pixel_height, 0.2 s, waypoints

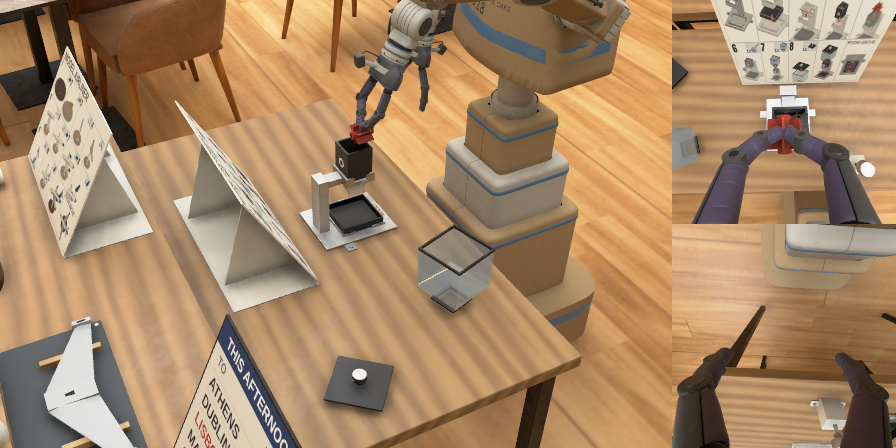R 180 1090 1909, -17 98 -9, 46 0 -89, 120, tips 0 -69 146, 0 68 146. L 44 906 1472, -43 88 -21, -45 0 90, 0, tips 0 7 146, 0 -7 146. Base. Camera 1171, -1 63 78, 100 1 0

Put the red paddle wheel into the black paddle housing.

R408093081500500500501t500500500i500500500 L354125255501500497501t500485493i500522488 B500500500
